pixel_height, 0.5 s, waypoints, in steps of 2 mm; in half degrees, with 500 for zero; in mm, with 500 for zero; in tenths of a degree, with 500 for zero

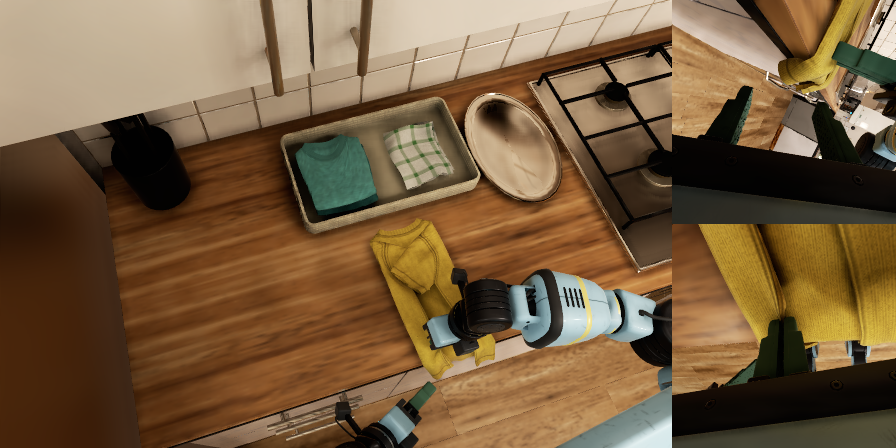R 203 1009 217, -21 98 -7, 94 22 27, 3. L 163 1027 116, 63 49 60, 35 -87 33, 61. Base. Camera 1944, 0 91 42, 100 -1 0

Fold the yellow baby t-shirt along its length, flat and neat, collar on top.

R438341467499500502499 L419397459500500500500
